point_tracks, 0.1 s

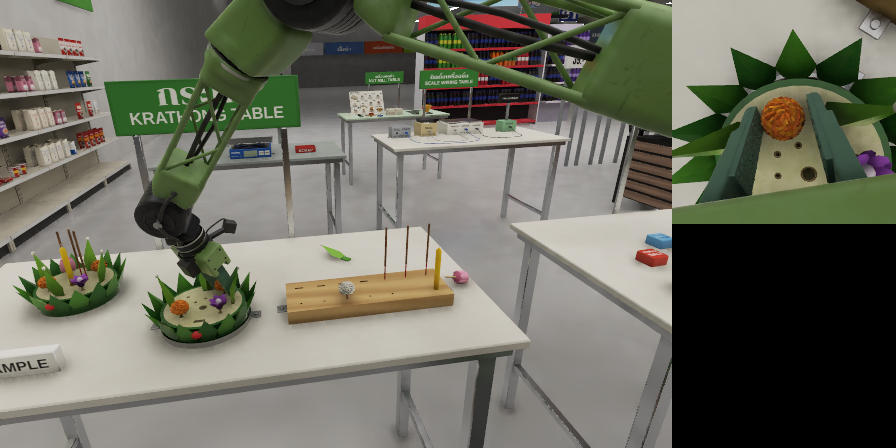R -243 143 869, 26 72 64, 81 20 -55, 42. Base. Camera 490, -3 -93 -36
0: (198.0, 250.9, 0.793)
1: (215.4, 284.0, 0.886)
2: (233.8, 292.1, 0.852)
base: (0.000, 0.000, 0.000)

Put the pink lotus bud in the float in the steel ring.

0: (195.0, 243.7, 0.784)
1: (212.8, 277.9, 0.878)
2: (231.3, 285.9, 0.843)
